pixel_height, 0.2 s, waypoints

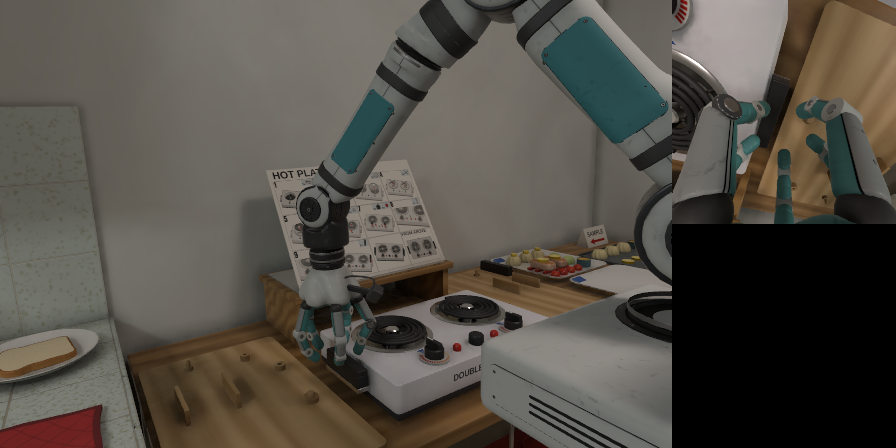R -20 351 736, 2 100 1, -99 2 11, 60, tips 0 -40 147, 35 -11 147, 22 30 147, -22 30 147, -39 -12 146. Base. Camera 446, -1 18 98, 100 5 0

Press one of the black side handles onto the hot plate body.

R332349089498500503484t500507500i493502500m495494500r504494500l509503500 B500500500
